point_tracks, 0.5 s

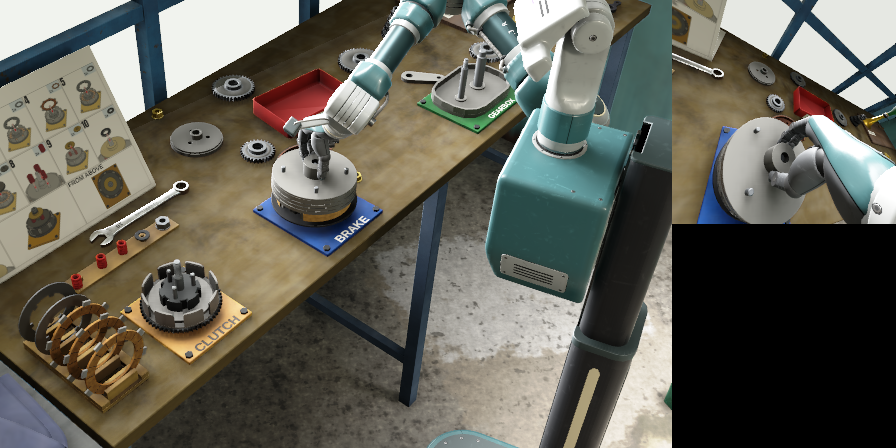R -38 -112 1741, -3 74 67, -42 -62 66, 37, tips 16 21 124, 24 73 125, 6 72 125, -10 43 56, -22 42 51. Base. Camera 2044, 3 -74 -67
0: (316.3, 111.4, 1.661)
1: (321.2, 172.5, 1.723)
2: (308.9, 155.2, 1.760)
3: (0.016, 0.021, 0.124)
4: (0.024, 0.073, 0.125)
5: (0.006, 0.072, 0.125)
6: (-0.010, 0.043, 0.056)
7: (-0.022, 0.042, 0.051)
base: (0.000, 0.000, 0.000)

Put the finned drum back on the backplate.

0: (316.3, 120.1, 1.673)
1: (319.4, 178.1, 1.739)
2: (310.4, 165.3, 1.767)
3: (0.019, 0.061, 0.108)
4: (0.022, 0.051, 0.118)
5: (0.005, 0.051, 0.117)
7: (-0.021, 0.042, 0.051)
